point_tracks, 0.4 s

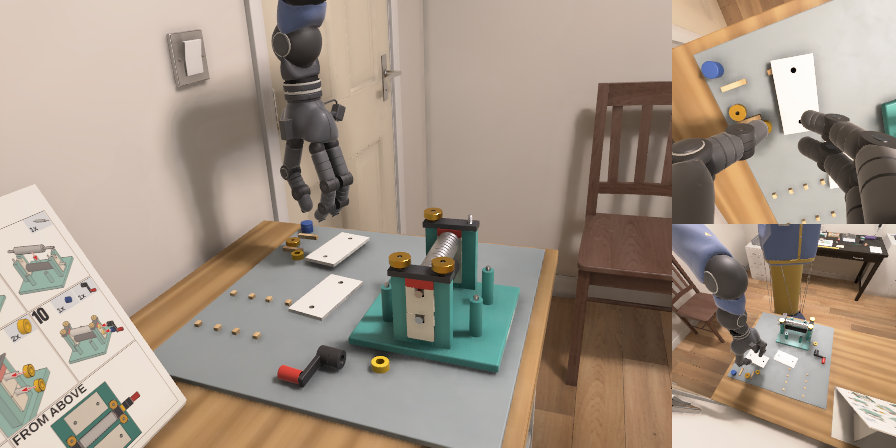R -34 -35 930, 10 92 37, 68 21 -70, 32, tips 0 -28 177, 15 27 178, -15 26 178. Camera 429, -8 -92 -38
0: (307.0, 133.4, 0.885)
1: (305.5, 199.8, 0.948)
2: (325.4, 205.6, 0.912)
3: (0.000, -0.028, 0.177)
4: (0.015, 0.027, 0.178)
5: (-0.015, 0.026, 0.178)

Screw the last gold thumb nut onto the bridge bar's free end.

0: (288.2, 140.7, 0.920)
1: (282.8, 206.6, 0.974)
2: (310.1, 207.4, 0.958)
4: (0.015, 0.027, 0.177)
5: (-0.015, 0.027, 0.178)
